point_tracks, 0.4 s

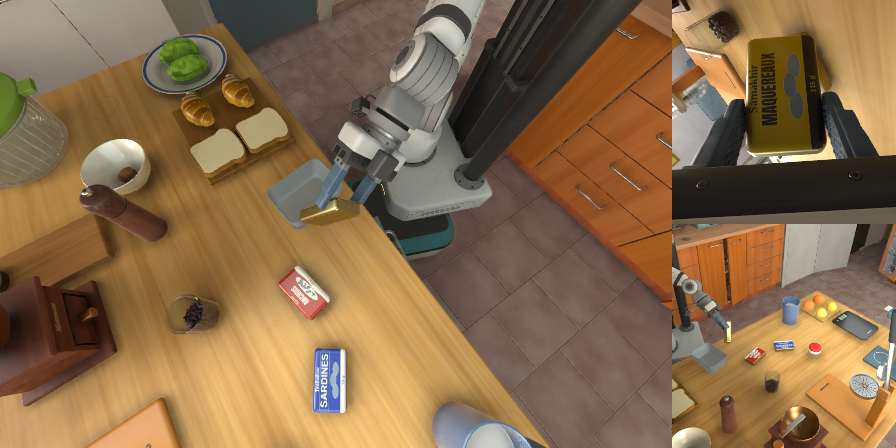R 3 -34 448, -51 77 39, 71 13 69, 57. Camera 551, -1 -37 -93
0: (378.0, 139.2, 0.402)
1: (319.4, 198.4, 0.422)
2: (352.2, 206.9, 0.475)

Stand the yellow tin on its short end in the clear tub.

0: (355.5, 107.4, 0.403)
1: (300.7, 161.8, 0.456)
2: (334.7, 182.4, 0.466)
